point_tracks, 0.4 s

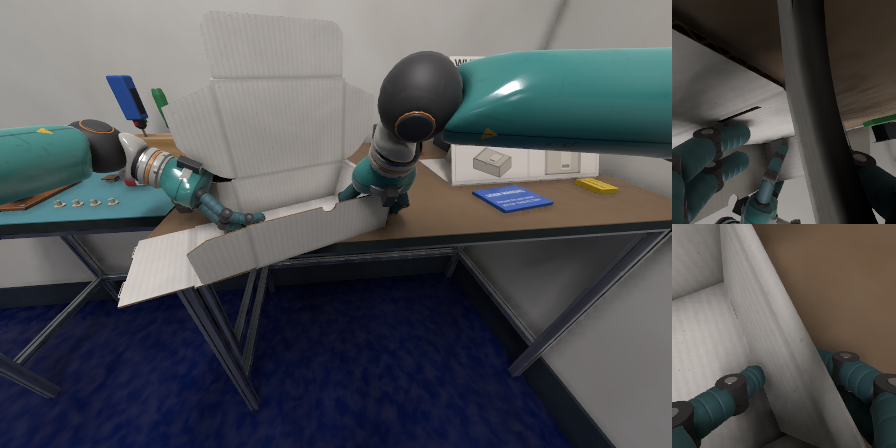R 62 -31 425, -5 35 94, 99 -6 8, 30, tips 0 -22 144, 12 23 146, -12 27 146. L -144 -35 417, 86 33 39, 1 -77 64, 56, tips 0 40 146, 12 -32 146, -12 -34 147. Base. Head -6 35. Camera 1042, 0 -82 -57
0: (384.4, 170.5, 0.312)
1: (355.0, 207.3, 0.423)
2: (380.7, 205.8, 0.427)
3: (0.000, -0.022, 0.144)
4: (0.012, 0.023, 0.146)
5: (-0.012, 0.027, 0.146)
10: (185.2, 178.3, 0.370)
11: (261.9, 190.5, 0.441)
12: (252.5, 220.1, 0.392)
13: (0.000, 0.040, 0.146)
14: (0.012, -0.032, 0.146)
15: (-0.012, -0.034, 0.147)
base: (0.000, 0.000, 0.000)
head: (-0.103, 0.610)

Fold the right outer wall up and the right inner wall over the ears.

0: (388.5, 169.0, 0.319)
1: (355.6, 205.6, 0.427)
2: (379.7, 203.3, 0.434)
4: (0.012, 0.023, 0.147)
5: (-0.012, 0.028, 0.145)
10: (192.4, 186.2, 0.375)
11: (266.3, 201.2, 0.440)
12: (258.2, 225.6, 0.401)
13: (0.000, 0.021, 0.144)
14: (0.012, -0.043, 0.148)
